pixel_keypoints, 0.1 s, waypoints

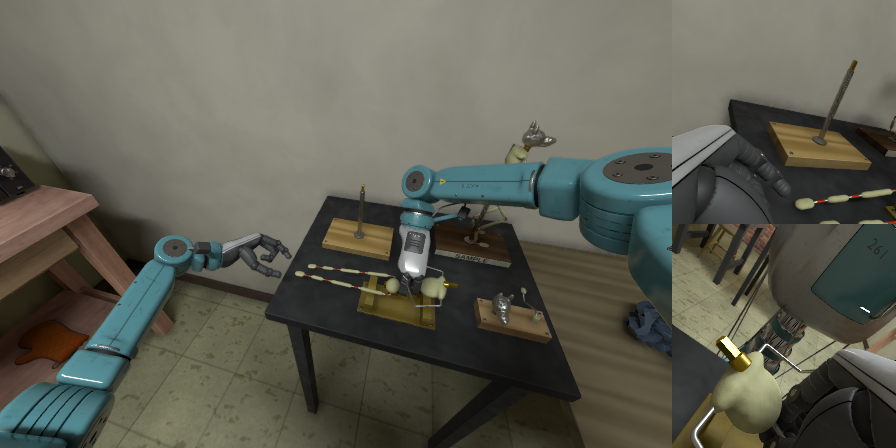R 159 140 538, 5 80 60, -39 57 -73, 0, tips 14 40 123, 23 47 124, 4 48 124. L -132 96 608, 84 53 14, -26 62 -74, 28, tips 16 -17 125, 15 -76 125, 6 -43 74. Base. Head -6 40. Camera 1378, 0 -77 -64

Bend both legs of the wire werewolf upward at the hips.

R579541512572596511570607510t504521491i496488494m501491494 L401519501440570496449545505t500500500i500500500m500500500 B500500500 E501500
